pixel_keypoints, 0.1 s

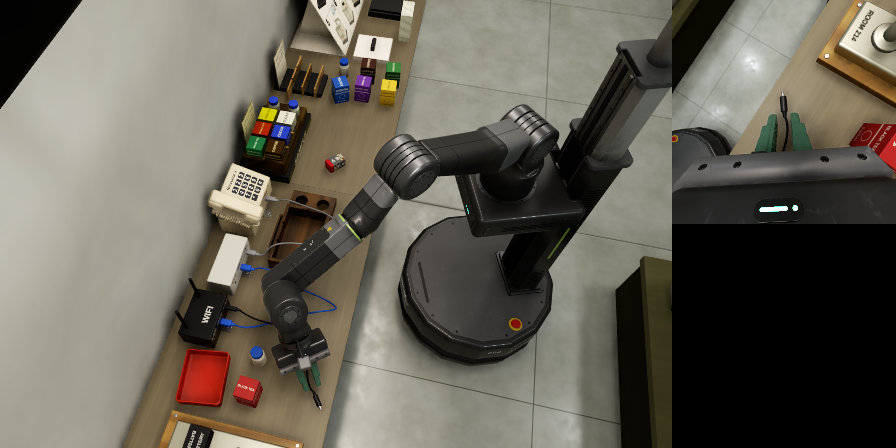R -55 348 1196, 20 83 52, -91 35 -21, 18. Base. Camera 1253, 0 -53 -85

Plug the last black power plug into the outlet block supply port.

R463681501483733501467744501 B500500500
